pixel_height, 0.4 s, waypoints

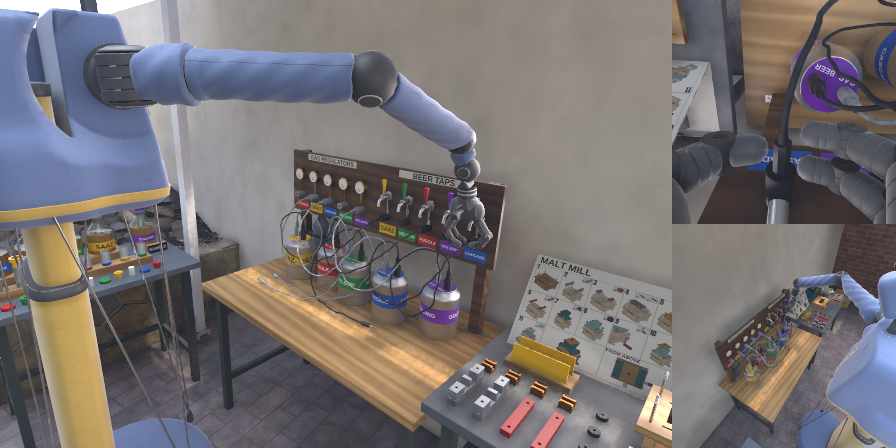R 440 488 1294, 14 98 11, -70 2 71, 24, tips 0 -24 159, 15 22 160, -15 22 159. Base. Camera 845, 1 31 95, 100 -2 0

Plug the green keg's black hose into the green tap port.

R463244365500500500498t500502500i500499500m500500500 B500500499
